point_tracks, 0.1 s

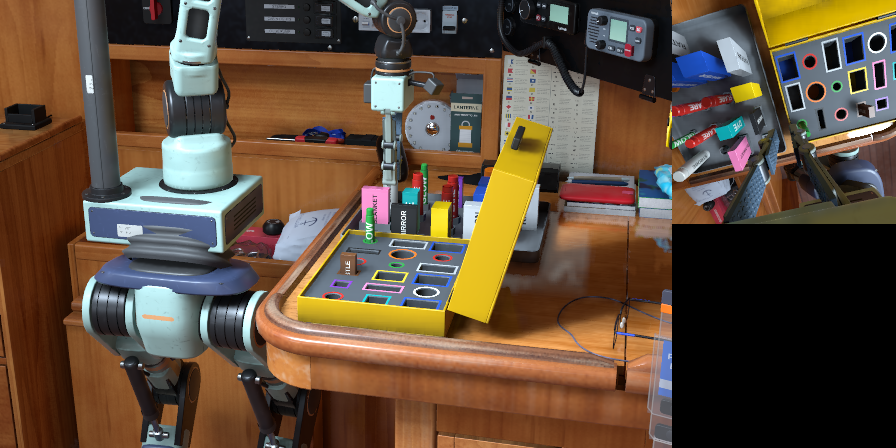R 103 -97 1903, 1 94 33, -26 32 -91, 21. Base. Camera 720, -1 -94 -34
0: (391.8, 106.2, 1.863)
1: (393.2, 167.2, 1.922)
2: (388.5, 173.4, 1.884)
base: (0.000, 0.000, 0.000)

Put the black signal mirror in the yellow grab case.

0: (400.6, 102.0, 1.902)
1: (401.9, 161.7, 1.961)
2: (397.5, 167.8, 1.924)
